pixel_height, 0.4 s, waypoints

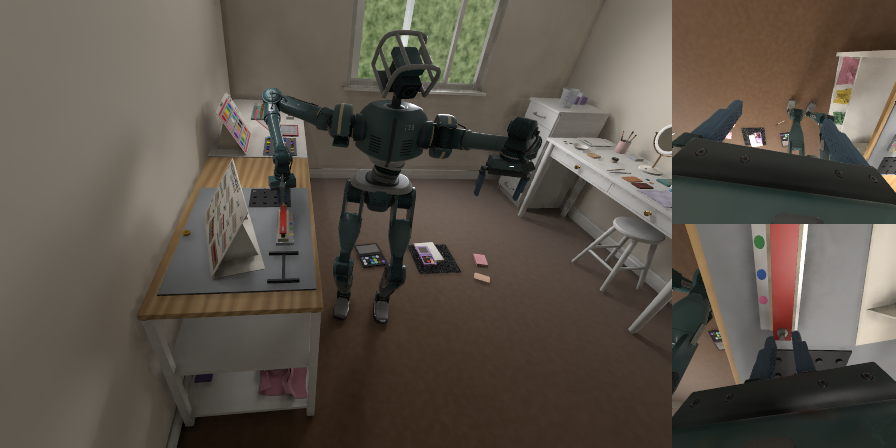R -181 805 1274, -2 100 8, -93 2 -36, 22. L 542 506 912, 0 100 0, -99 0 13, 110. Base. Camera 906, 4 59 81, 100 -7 0

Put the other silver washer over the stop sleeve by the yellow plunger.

R265182115495500500500 L495193400 B500500500
